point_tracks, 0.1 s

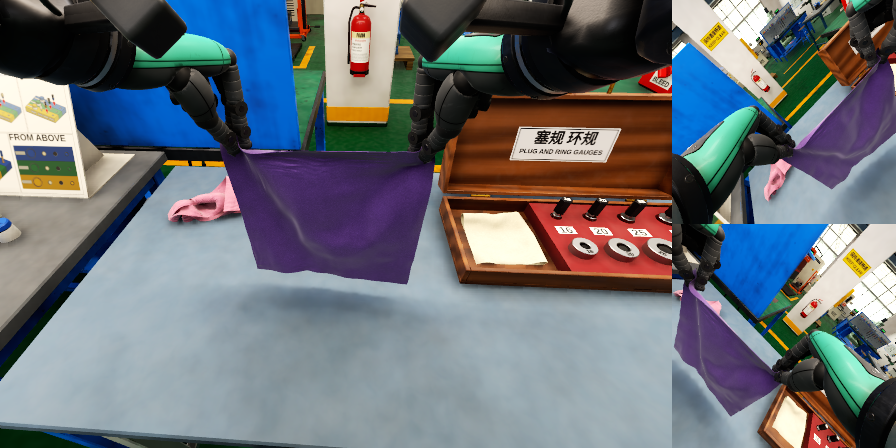R 95 -84 317, -5 52 85, -24 -84 49, 0, tips 15 40 125, 24 48 125, 8 49 126, -10 43 55, -22 42 50. L -113 -94 330, 11 52 85, -36 81 -46, 0, tips 14 -41 126, 24 -50 126, 5 -49 126, -10 -43 56, -22 -42 51. Base. Head 4 36. Camera 444, -1 -72 -70
0: (474.5, 21.5, 0.214)
1: (427.7, 151.3, 0.312)
2: (420.5, 138.1, 0.322)
3: (0.015, 0.040, 0.125)
4: (0.024, 0.048, 0.125)
5: (0.008, 0.049, 0.126)
6: (-0.010, 0.043, 0.055)
7: (-0.022, 0.042, 0.050)
10: (171.7, 20.5, 0.228)
11: (228.8, 145.1, 0.325)
12: (238.0, 132.8, 0.335)
13: (0.014, -0.041, 0.126)
14: (0.024, -0.050, 0.126)
15: (0.005, -0.049, 0.126)
16: (-0.010, -0.043, 0.056)
17: (-0.022, -0.042, 0.051)
base: (0.000, 0.000, 0.000)
head: (0.071, 0.627)

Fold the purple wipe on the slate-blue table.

0: (473.8, 26.5, 0.217)
1: (427.8, 153.7, 0.315)
2: (420.5, 140.2, 0.325)
3: (0.017, 0.060, 0.118)
4: (0.021, 0.039, 0.121)
5: (0.006, 0.039, 0.121)
6: (-0.010, 0.043, 0.056)
7: (-0.021, 0.041, 0.051)
10: (174.0, 24.4, 0.232)
11: (229.8, 146.6, 0.329)
12: (238.9, 134.4, 0.338)
13: (0.017, -0.064, 0.117)
14: (0.021, -0.039, 0.122)
15: (0.005, -0.039, 0.120)
17: (-0.021, -0.042, 0.051)
